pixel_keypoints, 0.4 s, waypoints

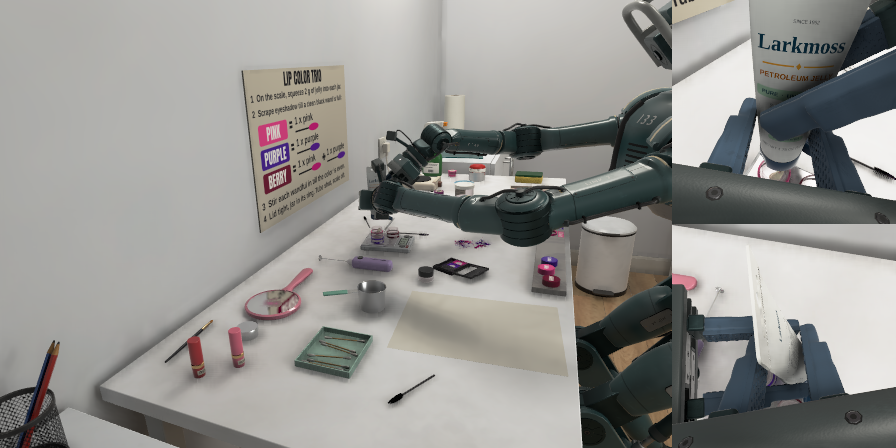R 105 -77 1212, -72 68 15, -9 -31 95, 26. L 107 -54 1218, -5 2 100, 100 4 5, 40. Base. Camera 458, -5 -95 -32

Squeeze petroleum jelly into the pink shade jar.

R573407500540457504537452496 L546463500549469500530467500 B499500500
